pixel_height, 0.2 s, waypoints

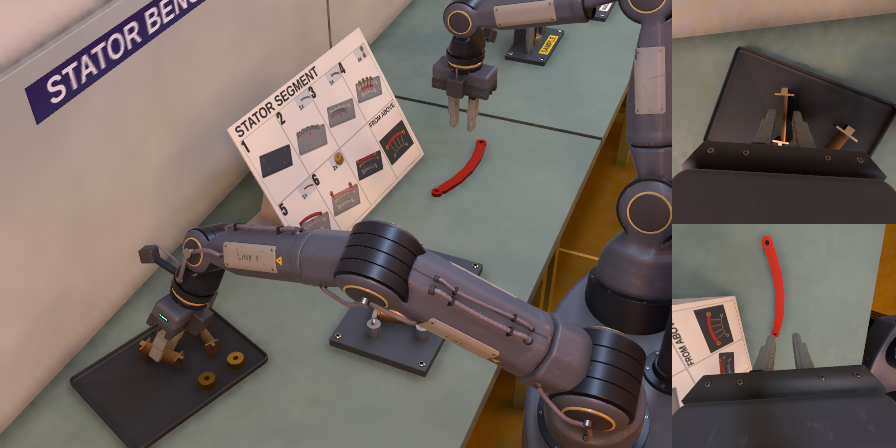R 188 888 1366, 0 100 0, 85 0 -52, 24. L -342 1004 924, -49 87 -7, 42 31 85, 24. Base. Camera 1039, -4 64 77, 100 6 0

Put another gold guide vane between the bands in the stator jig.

R462121151499500501500 L164350026 B500500500
